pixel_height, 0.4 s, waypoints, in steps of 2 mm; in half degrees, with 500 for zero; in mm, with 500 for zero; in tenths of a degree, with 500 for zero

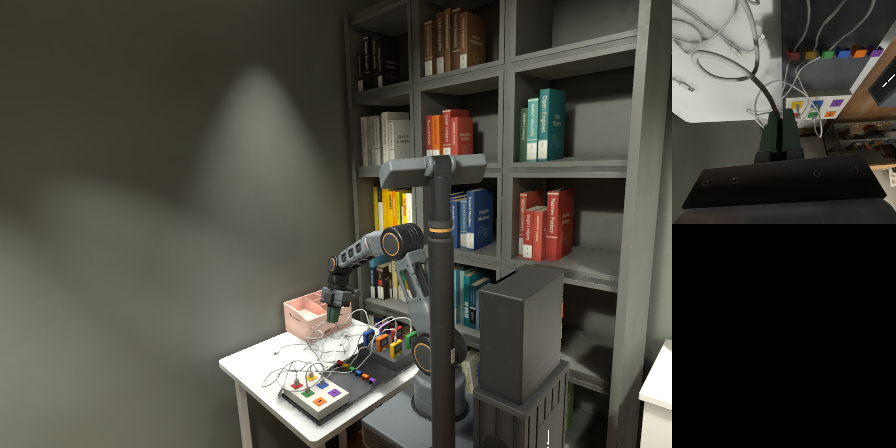R -48 574 1271, -20 95 -25, 78 0 -63, 3. Base. Camera 762, -1 18 98, 100 6 0

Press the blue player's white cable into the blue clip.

R332317095500500500501 B500500500
